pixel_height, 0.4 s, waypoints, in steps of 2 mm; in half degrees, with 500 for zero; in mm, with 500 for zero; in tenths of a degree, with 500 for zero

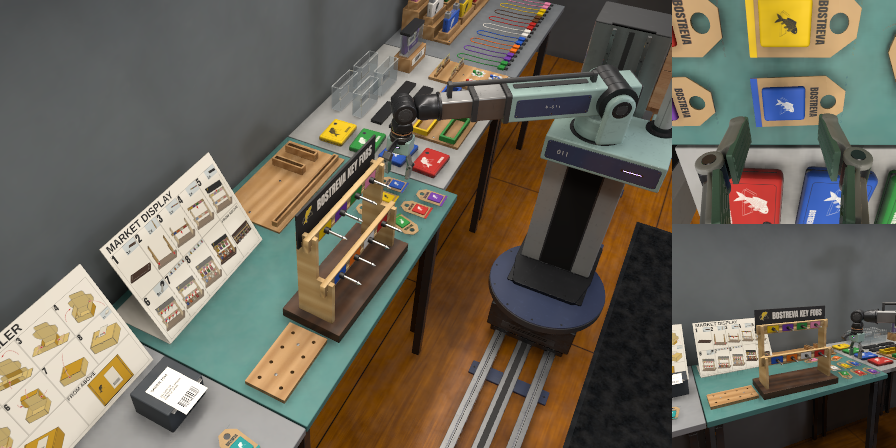R 199 1286 1614, 0 100 0, -89 0 45, 54. Base. Camera 2148, 0 68 73, 100 0 0

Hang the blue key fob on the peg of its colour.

R396180411 B500500500
